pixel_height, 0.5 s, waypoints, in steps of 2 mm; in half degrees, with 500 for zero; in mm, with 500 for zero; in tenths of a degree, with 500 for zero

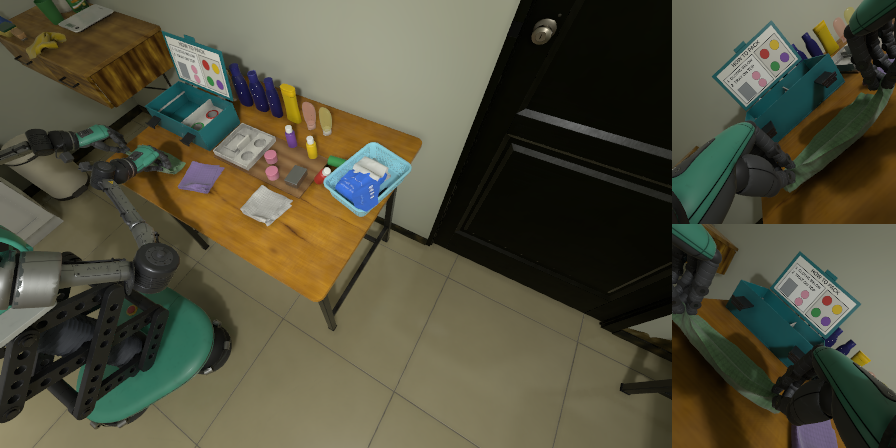R -654 758 713, 9 94 34, 26 -35 90, 0, tips 16 38 124, 23 52 126, 4 51 125, -13 47 121, -28 49 109. L -817 757 802, 22 94 26, -64 34 -69, 0, tips 15 -40 125, 21 -52 126, 2 -48 125, -13 -47 122, -28 -49 109. Base. Camera 1528, -6 86 51, 100 7 0

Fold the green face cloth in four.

R155181368514500495500t504535482i496480491m501490495r500500500l500500500 L119163369510500491500t505462480i498523489m503510495r500500500l500499500 B500500500
